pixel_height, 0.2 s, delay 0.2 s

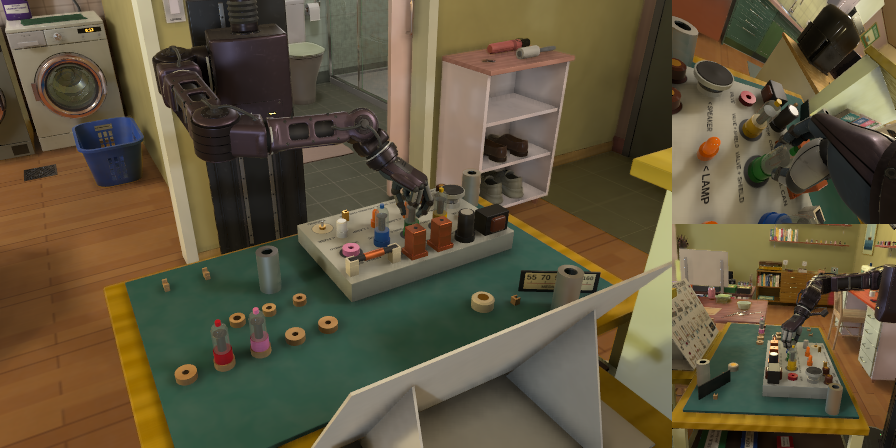R 132 529 994, 3 100 -2, 95 -4 -31, 17, tips 9 26 103, 21 55 105, 6 55 104, -8 36 47, -19 35 43. Base. Camera 640, -2 49 87, 100 4 0

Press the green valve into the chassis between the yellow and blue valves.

R410215097501500502484t509539478i496477491m498482491r500500501l501499501 B500500500
